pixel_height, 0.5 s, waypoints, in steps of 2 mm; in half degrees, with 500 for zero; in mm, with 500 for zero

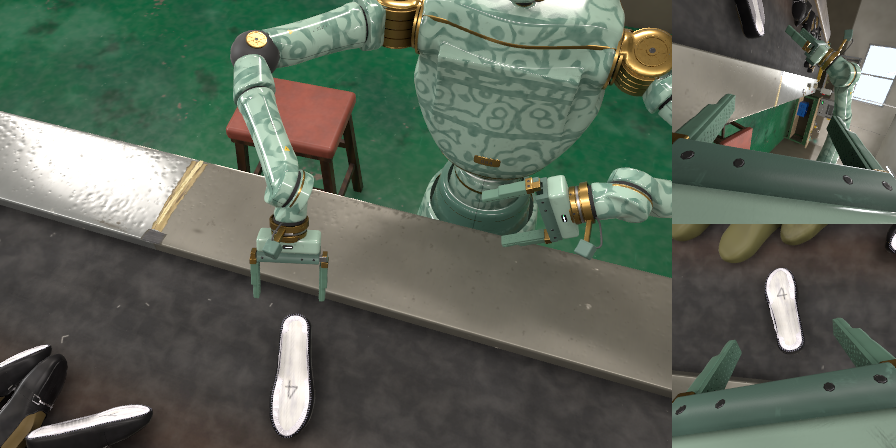R -136 1063 595, -7 87 -49, -100 -5 6, 110. L 240 934 656, -91 41 10, -39 -91 15, 110. Camera 2015, -4 82 57, 100 5 0

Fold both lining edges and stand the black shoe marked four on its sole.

R292347401517501495500 L498219540500500500500
